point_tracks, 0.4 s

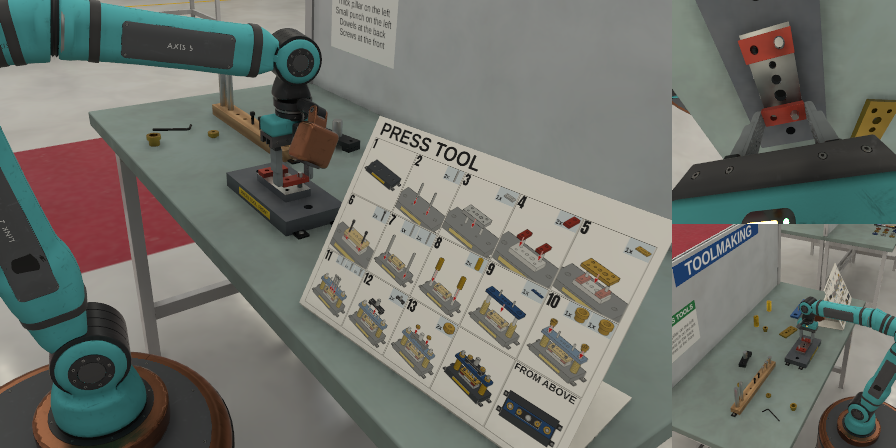R -81 -92 1160, -3 88 48, 83 -25 50, 56. Base. Camera 1418, 3 -88 -48
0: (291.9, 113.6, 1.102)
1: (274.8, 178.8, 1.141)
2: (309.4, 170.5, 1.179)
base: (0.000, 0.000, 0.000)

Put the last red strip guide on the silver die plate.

0: (291.9, 120.3, 1.108)
1: (277.5, 184.3, 1.150)
2: (307.0, 177.1, 1.182)
